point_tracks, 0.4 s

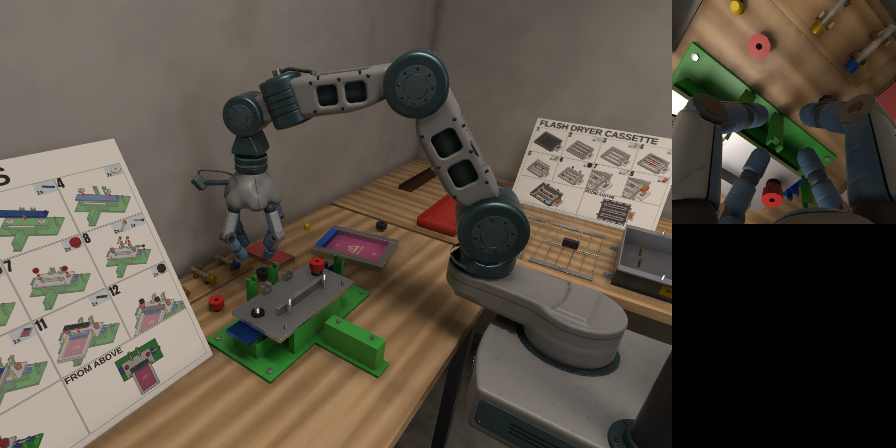R -161 43 848, -4 90 44, 63 -32 71, 48, tips 0 -34 157, 34 0 157, 0 33 158, -34 0 157. Base. Camera 551, 5 -90 -44
0: (251.6, 188.6, 0.796)
1: (241.2, 250.8, 0.824)
2: (267.1, 238.7, 0.872)
3: (0.000, -0.034, 0.157)
4: (0.034, 0.000, 0.157)
5: (0.000, 0.033, 0.158)
6: (-0.034, 0.000, 0.157)
base: (0.000, 0.000, 0.000)

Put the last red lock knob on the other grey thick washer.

0: (210.0, 216.2, 0.775)
1: (200.2, 278.7, 0.804)
2: (229.1, 265.0, 0.852)
5: (0.000, 0.033, 0.157)
